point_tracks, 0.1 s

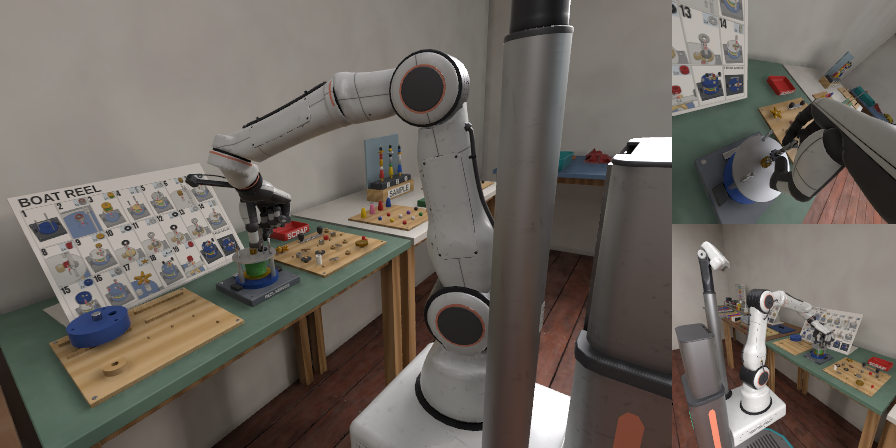R -189 51 960, 8 93 35, 18 -36 91, 12, tips 25 42 155, 26 87 158, 9 64 89, -14 61 80, -31 59 72. Base. Camera 426, -8 -95 -30
0: (256.5, 199.0, 0.918)
1: (261.3, 245.0, 0.945)
2: (265.7, 240.0, 0.975)
3: (0.025, 0.042, 0.155)
4: (0.026, 0.087, 0.158)
5: (0.009, 0.064, 0.089)
6: (-0.014, 0.061, 0.080)
7: (-0.031, 0.059, 0.072)
base: (0.000, 0.000, 0.000)

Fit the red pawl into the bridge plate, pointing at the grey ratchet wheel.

0: (254.6, 186.5, 0.908)
1: (259.7, 233.1, 0.936)
2: (263.9, 228.8, 0.964)
3: (0.025, 0.045, 0.155)
4: (0.026, 0.088, 0.157)
5: (0.009, 0.063, 0.097)
6: (-0.013, 0.060, 0.085)
7: (-0.031, 0.058, 0.077)
